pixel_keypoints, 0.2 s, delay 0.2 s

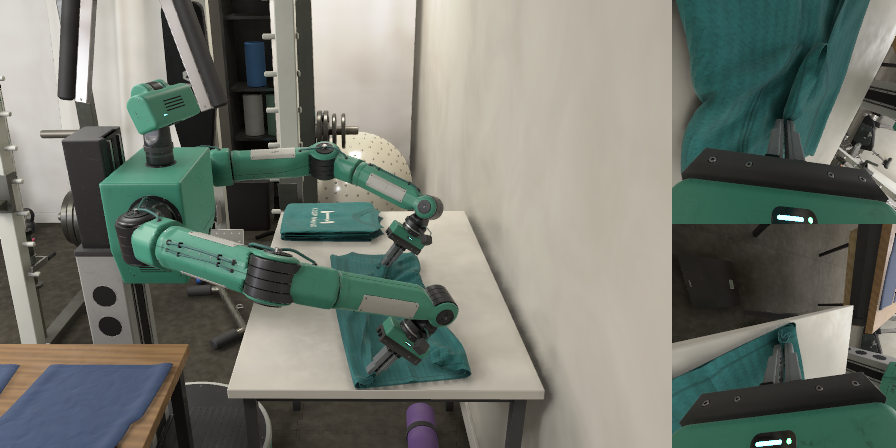R 85 326 1348, -65 72 25, -76 -56 -33, 4. L 152 115 1802, -56 78 27, -82 -49 -29, 4. Base. Camera 1657, -2 -92 -39

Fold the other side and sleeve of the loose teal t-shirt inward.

R573661500542720500532709499 L573511500544553499555562502 B500500500
